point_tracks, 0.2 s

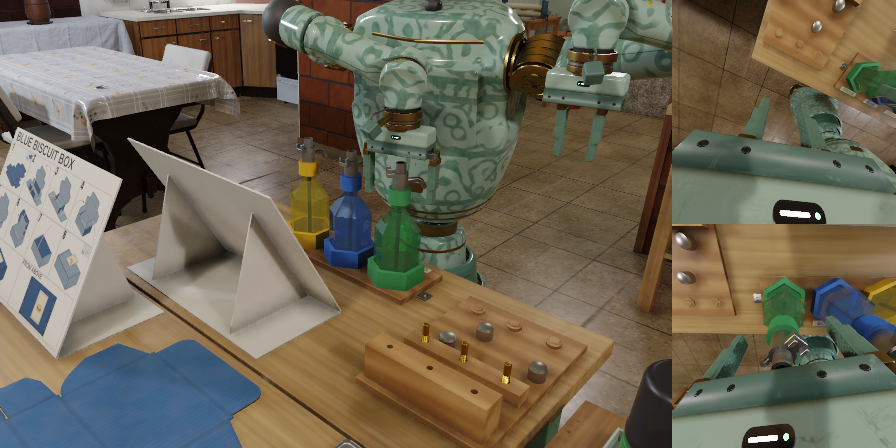R 115 -60 1088, 1 91 42, -86 -20 46, 110. L 374 -116 940, -1 91 41, -85 -23 48, 39. Base. Camera 590, 1 -91 -42
0: (401.1, 125.4, 1.037)
1: (432.2, 196.6, 1.058)
2: (366.8, 183.7, 1.118)
10: (587.7, 71.3, 0.891)
11: (554.3, 146.0, 0.954)
12: (593.4, 152.3, 0.926)
base: (0.000, 0.000, 0.000)

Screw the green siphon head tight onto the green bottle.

0: (400.7, 125.4, 1.037)
1: (434.4, 190.2, 1.085)
2: (362.5, 189.8, 1.090)
10: (587.7, 71.3, 0.891)
11: (554.3, 146.0, 0.954)
12: (593.3, 152.3, 0.926)
